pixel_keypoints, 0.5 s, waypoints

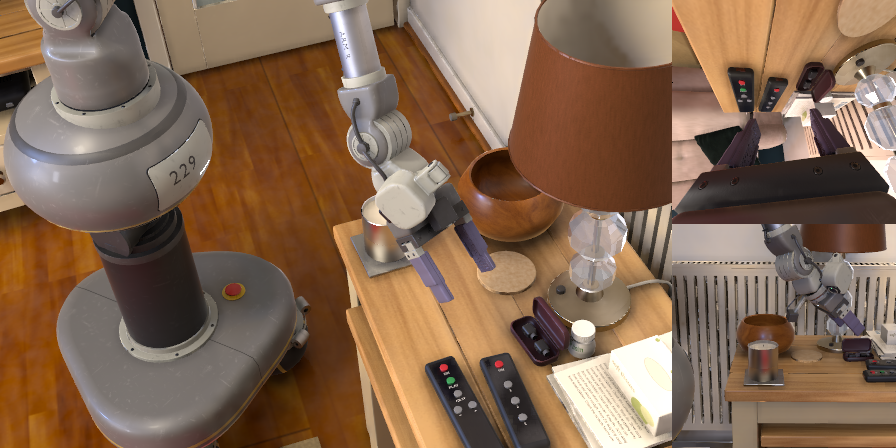R 174 74 1293, 52 85 7, 76 -50 41, 70. Camera 1648, -10 -73 -68

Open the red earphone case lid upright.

R580468498601606499648554499
